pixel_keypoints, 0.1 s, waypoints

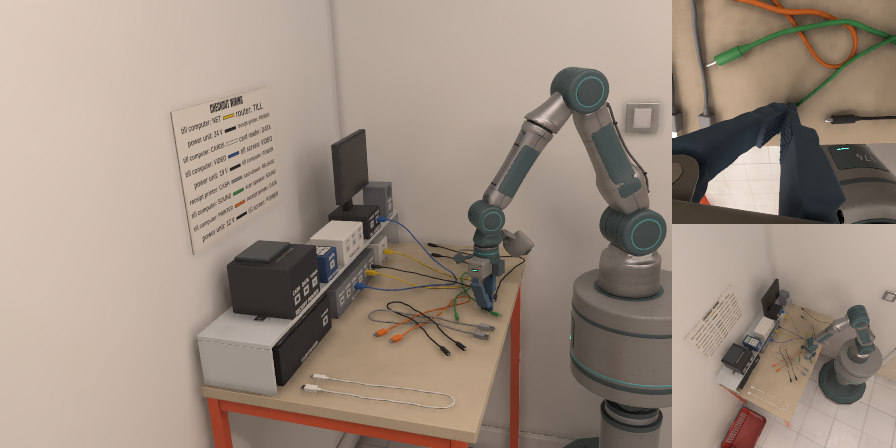R 397 217 1673, 7 95 32, 64 -29 71, 0. Base. Camera 1594, -8 -95 -31

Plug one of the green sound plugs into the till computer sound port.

R655559497651625496658620497 B500499500
